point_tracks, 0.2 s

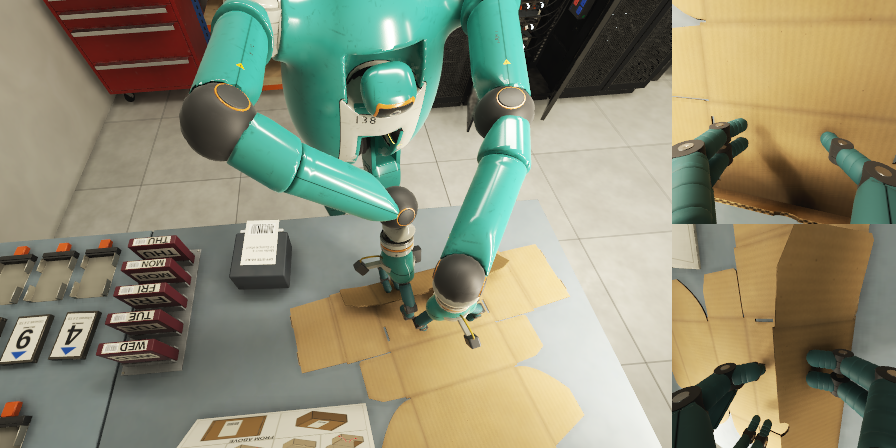R 130 161 685, 13 81 58, -23 -54 81, 43, tips 0 -31 129, 12 29 129, -12 29 129. L 229 198 682, 20 50 84, -94 33 3, 80, tips 0 49 145, 12 -48 147, -12 -48 147. Base. Camera 717, -3 -53 -85
0: (396.2, 257.0, 0.616)
1: (403.3, 311.2, 0.660)
2: (391.7, 289.0, 0.711)
3: (0.000, -0.031, 0.129)
4: (0.012, 0.029, 0.129)
5: (-0.012, 0.029, 0.129)
10: (450.5, 300.4, 0.581)
11: (422.2, 325.4, 0.684)
12: (467.8, 310.2, 0.680)
13: (0.000, 0.049, 0.145)
14: (0.012, -0.048, 0.147)
15: (-0.012, -0.048, 0.147)
base: (0.000, 0.000, 0.000)

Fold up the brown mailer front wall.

0: (395.9, 260.8, 0.622)
1: (403.6, 315.6, 0.663)
2: (391.0, 291.1, 0.720)
3: (0.000, -0.032, 0.129)
4: (0.012, 0.037, 0.134)
5: (-0.012, 0.034, 0.132)
10: (459.4, 300.5, 0.581)
11: (432.7, 323.2, 0.683)
12: (468.7, 312.1, 0.682)
13: (0.000, 0.037, 0.136)
14: (0.012, -0.037, 0.136)
15: (-0.012, -0.037, 0.136)
